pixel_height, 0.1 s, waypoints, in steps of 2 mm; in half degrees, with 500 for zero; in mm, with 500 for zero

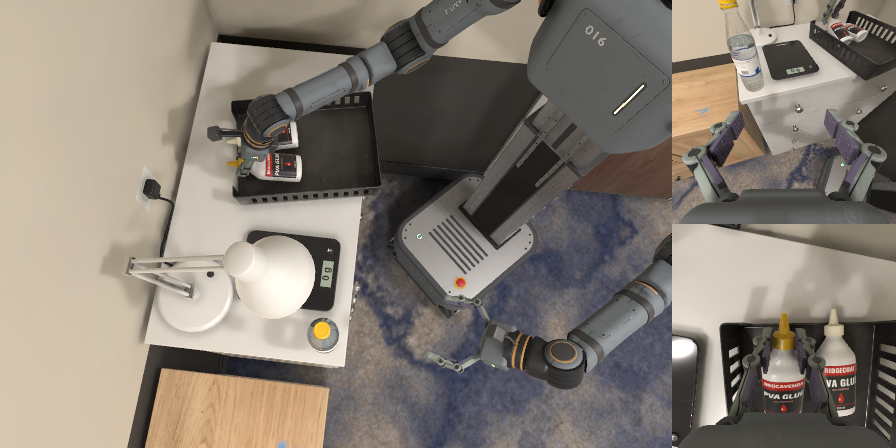R -219 1057 480, -39 92 -2, -4 0 100, 28. L 199 985 99, -82 47 33, 37 0 93, 102. Camera 2077, 0 95 30, 100 0 0

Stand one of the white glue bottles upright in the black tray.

R243158522499499522489 L437325546
